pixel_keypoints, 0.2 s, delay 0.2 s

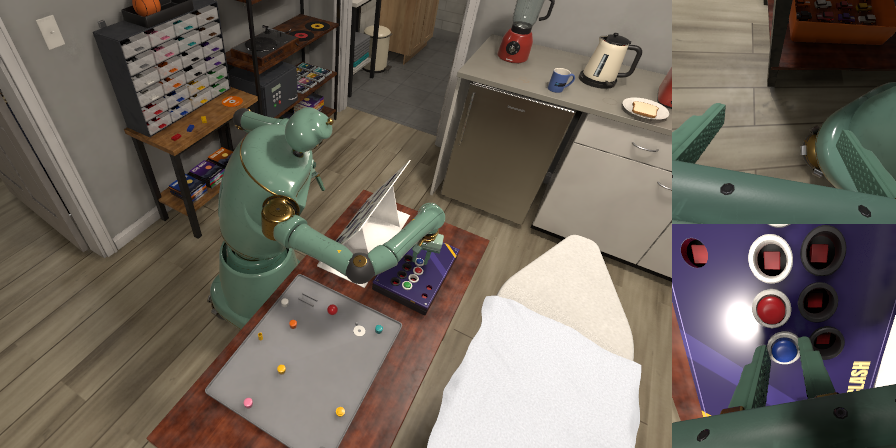R 295 123 1502, -3 71 70, -95 -23 20, 29. L -108 -145 2079, 43 87 23, -71 49 -51, 110. Base. Camera 1930, 3 -71 -71

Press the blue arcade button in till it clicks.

R590513495 L466421500 B500500500
